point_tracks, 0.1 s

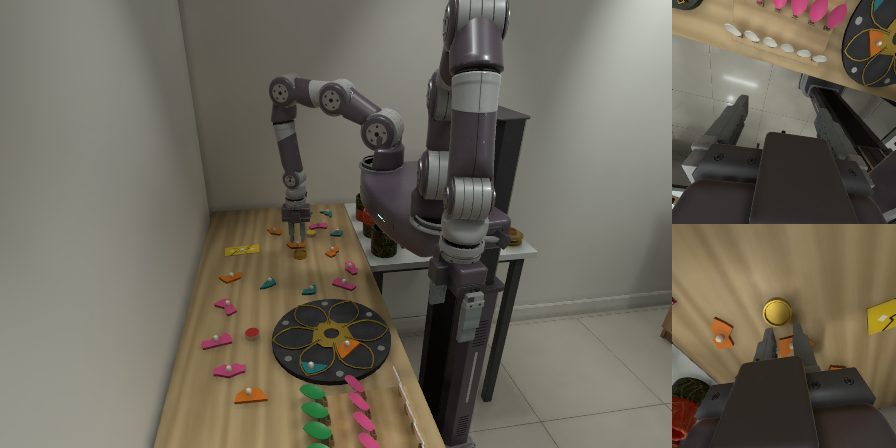R -134 48 1477, 1 90 44, -100 0 2, 26. L 202 159 744, 0 89 45, -25 -44 86, 94. Base. Camera 1574, 0 -89 -45
0: (295.0, 205.4, 1.425)
1: (303.1, 236.9, 1.477)
2: (290.1, 236.9, 1.478)
10: (458.6, 255.0, 0.690)
11: (435.0, 294.6, 0.793)
12: (466.4, 335.1, 0.695)
base: (0.000, 0.000, 0.000)

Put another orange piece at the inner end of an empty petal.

0: (294.2, 202.0, 1.452)
1: (302.3, 232.9, 1.505)
2: (289.5, 232.9, 1.506)
10: (458.5, 255.0, 0.690)
11: (435.0, 294.6, 0.793)
12: (466.4, 335.0, 0.695)
